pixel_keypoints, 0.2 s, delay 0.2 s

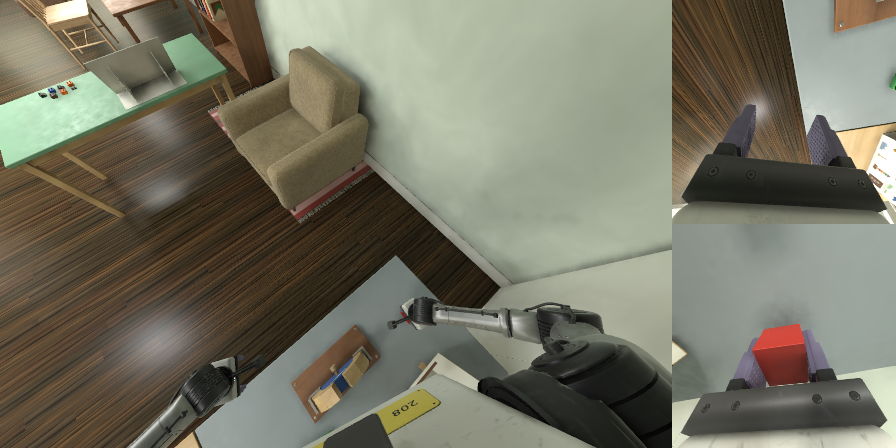R 286 356 879, 0 41 91, -54 -77 35, 43. L -290 440 657, 0 41 91, 26 88 -40, 64. Base. Camera 1008, 0 -41 -91

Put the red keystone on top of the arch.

R571656378566665395556646393 L381736500 B500500500
